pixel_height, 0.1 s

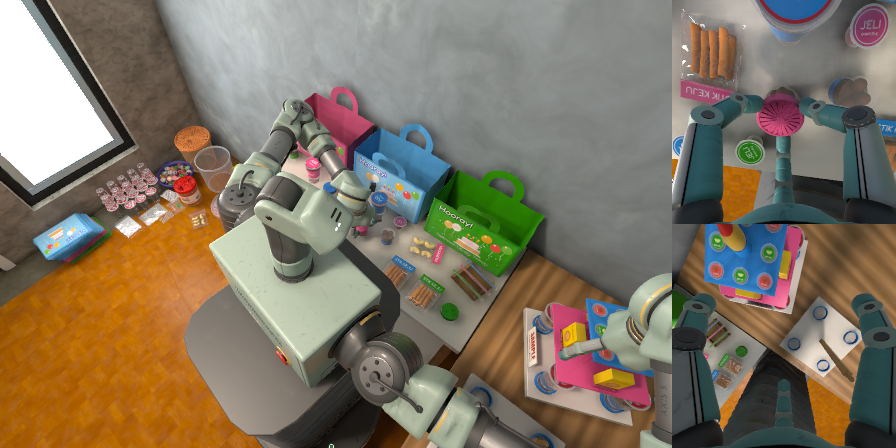R 495 657 171, 30 95 3, -53 19 -83, 142, tips 0 -82 147, 71 41 147, -71 41 147. L 82 970 669, 16 95 26, 99 -15 -4, 44, tips 0 26 145, 28 -17 146, -28 -17 146. Base. Camera 1033, 0 82 57, 100 0 0

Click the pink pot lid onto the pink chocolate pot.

R616354376 L362221063501500500485t500478489i467518482m535517481 B500500500
